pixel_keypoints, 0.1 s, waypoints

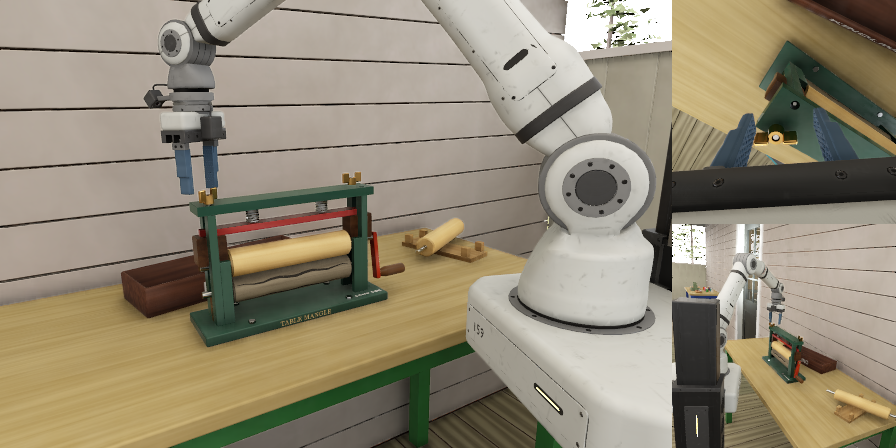R -233 -68 793, 2 97 24, 37 -23 90, 56. Base. Camera 390, -2 -97 -24

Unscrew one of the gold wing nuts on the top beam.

R362332512354444512382434511
